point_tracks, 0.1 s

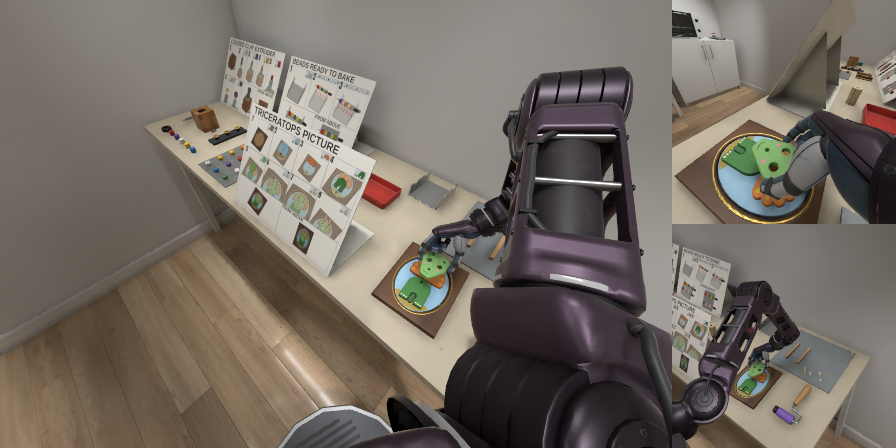R 228 87 579, -29 92 28, -86 -38 34, 36, tips 13 6 105, 12 73 105, 5 37 58, -8 34 52, -18 33 47. Base. Camera 552, 0 -68 -74
0: (456.9, 212.5, 0.546)
1: (447.0, 266.4, 0.570)
2: (422.5, 255.9, 0.589)
3: (0.013, 0.006, 0.105)
4: (0.012, 0.073, 0.105)
5: (0.005, 0.037, 0.058)
6: (-0.008, 0.034, 0.052)
7: (-0.018, 0.033, 0.047)
base: (0.000, 0.000, 0.000)

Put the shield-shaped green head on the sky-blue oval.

0: (454.4, 212.6, 0.545)
1: (442.5, 265.4, 0.570)
2: (424.3, 258.1, 0.583)
3: (0.014, 0.010, 0.105)
4: (0.012, 0.069, 0.105)
5: (0.005, 0.036, 0.059)
6: (-0.009, 0.034, 0.052)
